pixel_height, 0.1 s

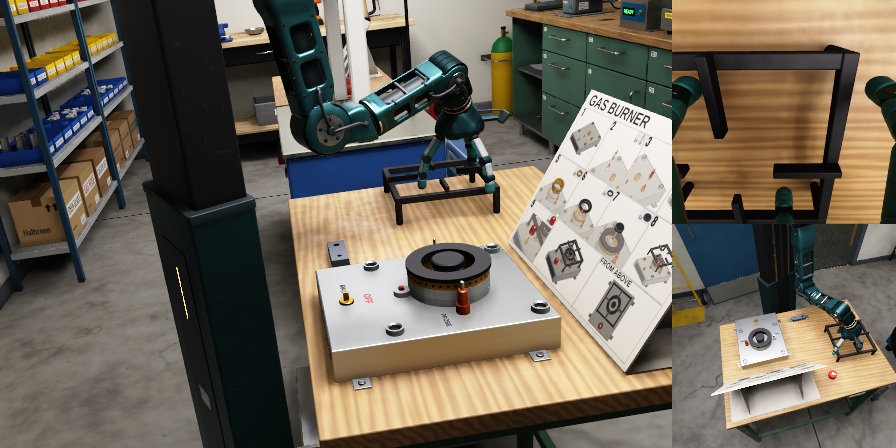R 213 456 1316, 0 100 0, -45 0 -89, 145, tips 0 -81 153, 70 40 153, -70 41 153. Base. Camera 523, -4 37 93, 99 11 0

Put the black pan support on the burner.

R460179062500500500499t500500500i500500500m500499500 B500500500
